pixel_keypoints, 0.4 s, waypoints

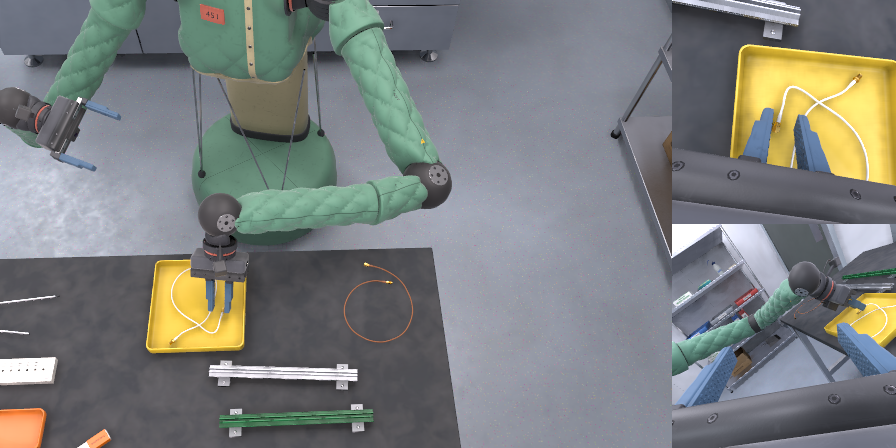R -490 -174 1369, 93 35 -10, -36 91 -20, 110. L -246 172 1384, -8 91 40, -99 -10 3, 24. Camera 1305, 3 -53 -84

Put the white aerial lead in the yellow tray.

R216347500280334500253416500 L381507459361583462401589461
